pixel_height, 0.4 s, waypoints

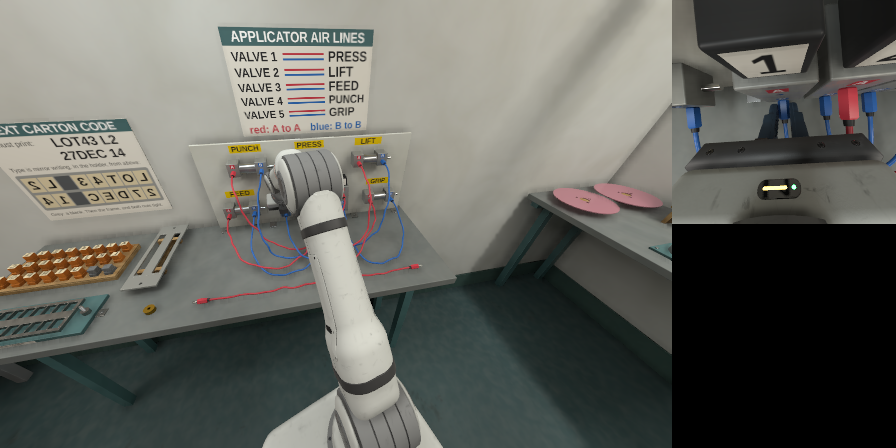R -205 516 759, -9 88 47, 98 0 19, 15. Base. Head -29 37. Camera 601, 0 60 80, 100 0 0

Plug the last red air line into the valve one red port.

R285212086500500500511 B500500500
